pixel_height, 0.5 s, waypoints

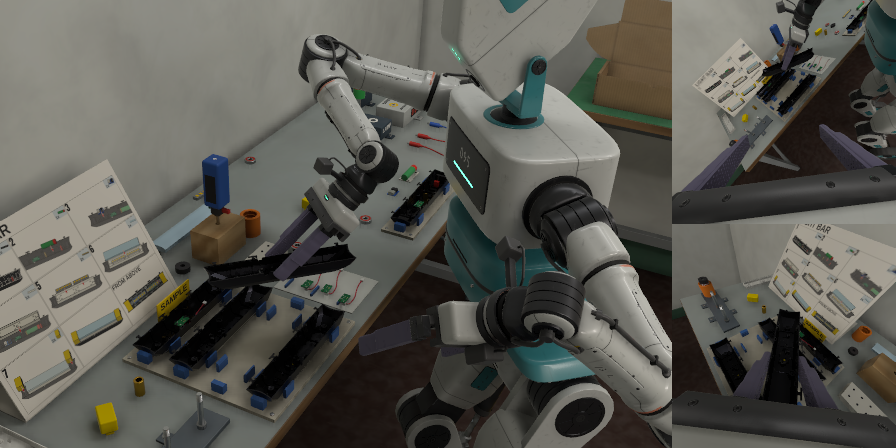R -84 854 1265, -67 71 -22, -32 -1 95, 49. L 117 722 879, -53 67 53, 84 34 41, 128. Base. Camera 1009, 1 52 86, 100 -3 0

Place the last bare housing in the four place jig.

R263282143500457500495 L408345288 B500500500
